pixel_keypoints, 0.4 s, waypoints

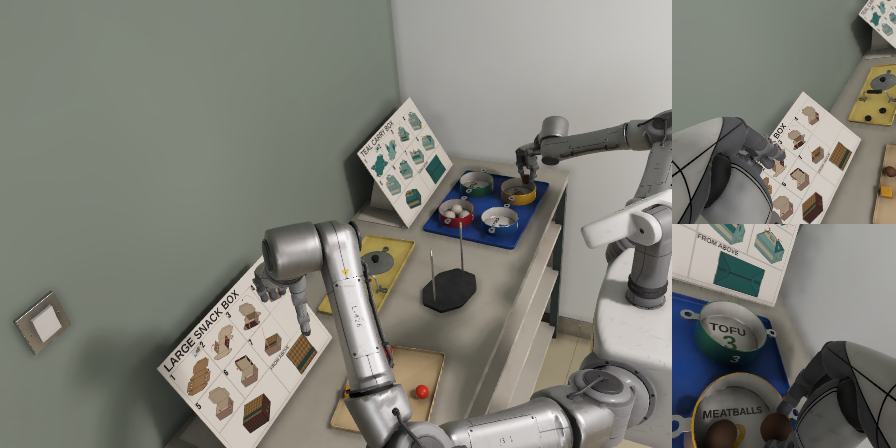R 627 -157 2038, 15 81 56, -36 -49 80, 13, tips 15 29 134, 17 70 135, 7 47 75, -10 45 66. L -78 152 1119, 15 81 57, 52 42 -74, 104, tips 9 10 133, 25 -112 135, 7 -113 135, -11 -113 131. Base. Camera 1995, -15 -81 -56

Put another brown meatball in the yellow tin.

R687395513688444515684440510t500504499i500497499m500500501r500500501 L443547501473652501441598501 B500500500
